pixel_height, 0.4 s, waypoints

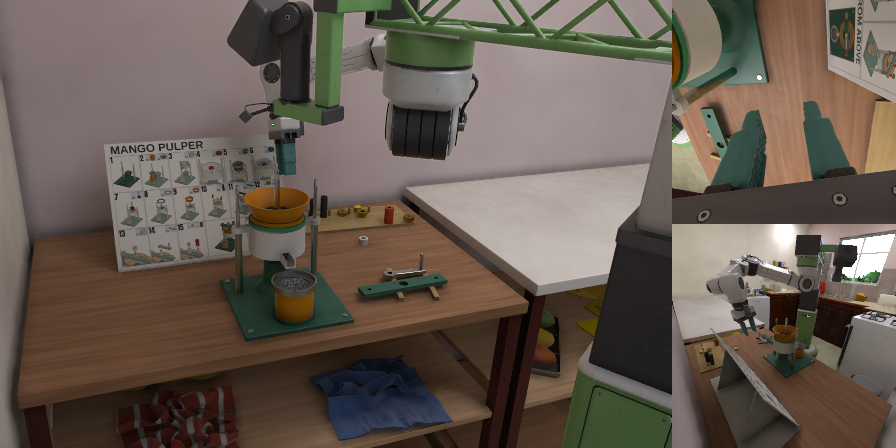R -98 480 1428, 11 96 -26, -38 28 88, 34. Base. Camera 703, 2 40 92, 100 -4 0

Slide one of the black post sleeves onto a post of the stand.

R306165188522517506500 B500500500
